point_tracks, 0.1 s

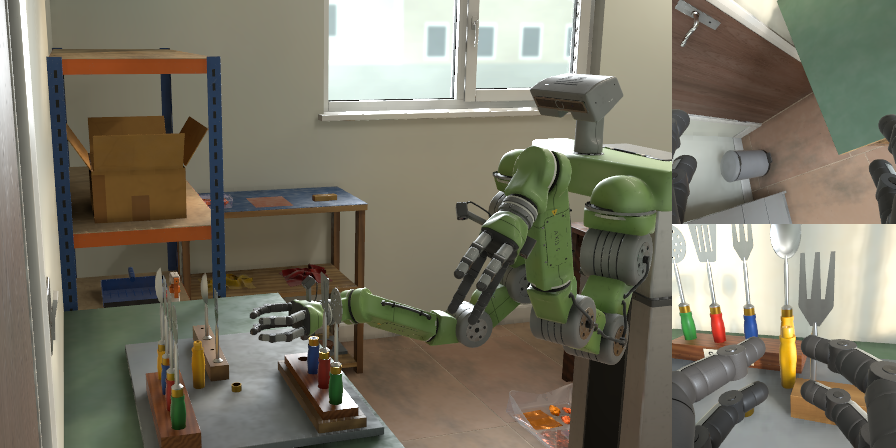R -163 220 1809, -84 12 -53, -54 -19 82, 24, tips 18 -20 147, 18 20 147, -18 20 146, -18 -20 147. L 203 110 1292, -54 77 -34, 6 44 90, 126, tips 18 74 147, 18 -74 147, -18 -74 147, -18 74 147. Base. Camera 745, 1 -97 -22
0: (307.2, 315.2, 1.872)
1: (264.2, 327.8, 1.790)
2: (254.7, 321.8, 1.827)
3: (0.018, -0.020, 0.147)
4: (0.018, 0.020, 0.147)
5: (-0.018, 0.020, 0.146)
6: (-0.018, -0.020, 0.147)
10: (503.3, 233.9, 1.334)
11: (463.1, 310.6, 1.358)
12: (471.1, 276.2, 1.227)
13: (0.018, 0.074, 0.147)
14: (0.018, -0.074, 0.147)
15: (-0.018, -0.074, 0.147)
16: (-0.018, 0.074, 0.147)
base: (0.000, 0.000, 0.000)

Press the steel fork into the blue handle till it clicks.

0: (287.4, 326.6, 1.881)
1: (244.1, 339.9, 1.799)
2: (234.7, 333.6, 1.835)
5: (-0.018, 0.020, 0.147)
10: (503.4, 233.9, 1.334)
11: (463.2, 310.5, 1.358)
12: (471.1, 276.1, 1.227)
